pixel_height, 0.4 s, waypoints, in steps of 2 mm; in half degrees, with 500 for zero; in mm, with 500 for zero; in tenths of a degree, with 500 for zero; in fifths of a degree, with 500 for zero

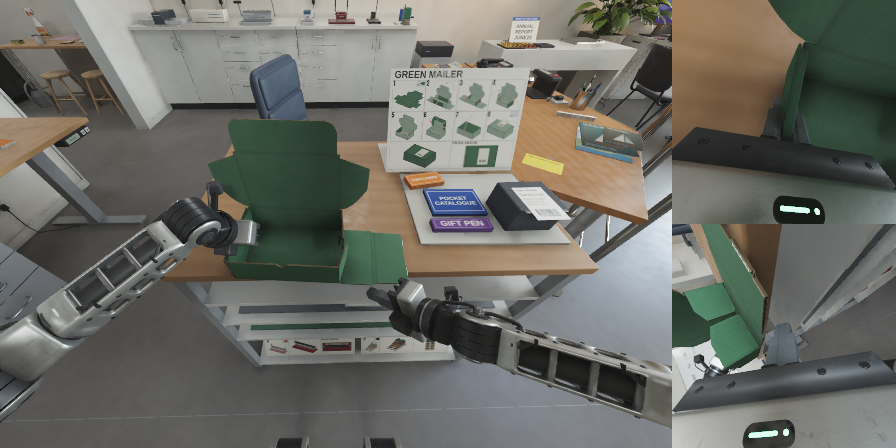R 83 492 248, -63 51 59, 37 86 -34, 0. L -214 444 367, 3 84 54, 100 0 -5, 9. Base. Head 0 47. Camera 1328, 0 73 68, 100 0 0

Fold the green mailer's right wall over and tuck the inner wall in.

R369278437506500507500 L246239441501500500491 E500500
